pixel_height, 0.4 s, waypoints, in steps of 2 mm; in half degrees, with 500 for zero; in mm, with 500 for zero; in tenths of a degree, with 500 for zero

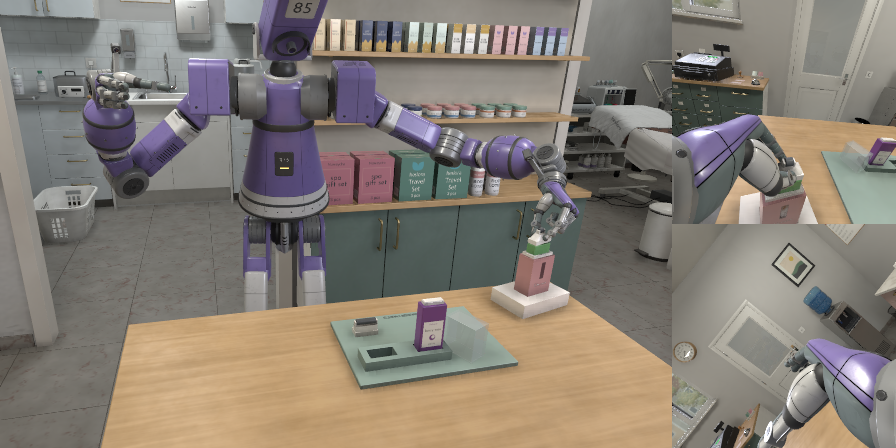R -368 105 1007, 94 3 -35, -35 -3 -94, 96, tips 15 -12 123, 21 106 124, 4 106 125, -13 107 122. L 481 410 1073, -53 76 -37, -50 7 87, 4, tips 18 -35 123, 15 -63 125, 6 -45 63, -10 -43 56. Base. Camera 1438, 1 35 94, 100 -3 0

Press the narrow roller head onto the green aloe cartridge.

R144087667500500500500 L537242502501501500496t502469485i507533484m500500500r500500500 B500500500
